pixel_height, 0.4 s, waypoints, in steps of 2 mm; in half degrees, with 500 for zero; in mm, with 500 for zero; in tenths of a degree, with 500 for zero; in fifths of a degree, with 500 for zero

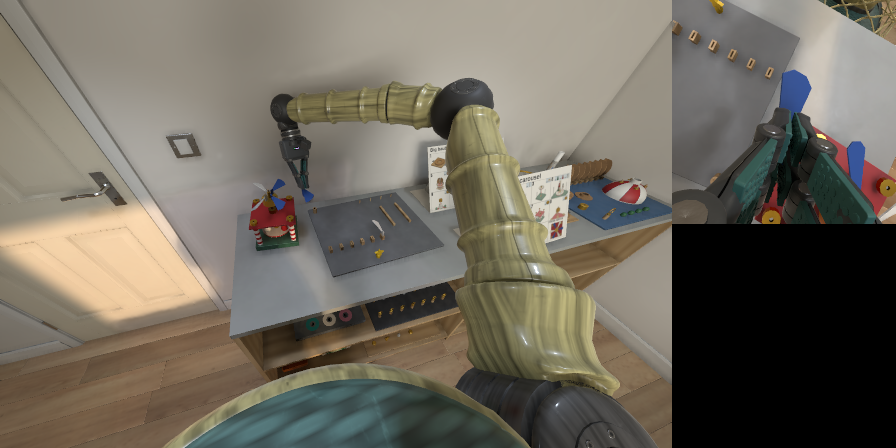R -116 421 669, 17 93 -31, -89 1 -46, 2. Base. Head -21 42. Camera 1489, 0 68 74, 100 0 0

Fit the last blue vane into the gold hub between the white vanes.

R285176546502571501498
